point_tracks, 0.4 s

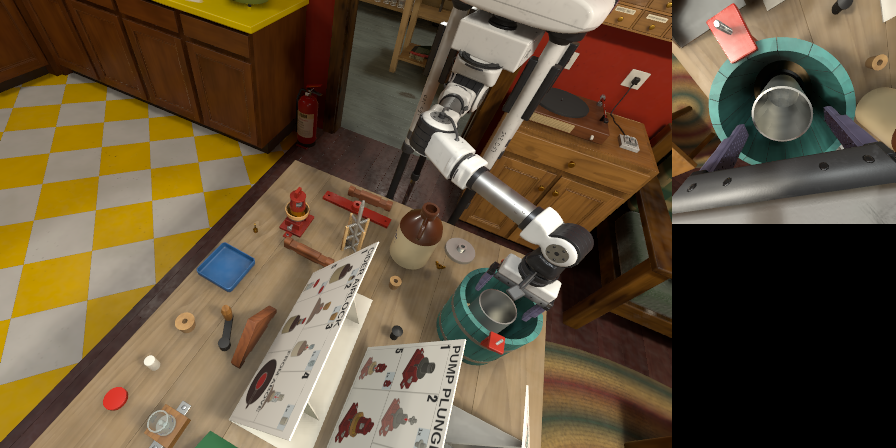R 393 179 760, -11 63 77, -78 -54 32, 106. Base. Camera 1613, 11 -63 -77
0: (532.0, 273.0, 0.667)
1: (528.3, 315.8, 0.740)
2: (477.5, 283.0, 0.780)
base: (0.000, 0.000, 0.000)

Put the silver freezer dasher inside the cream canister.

0: (502.9, 240.0, 0.667)
1: (499.0, 284.1, 0.742)
2: (455.4, 256.5, 0.777)
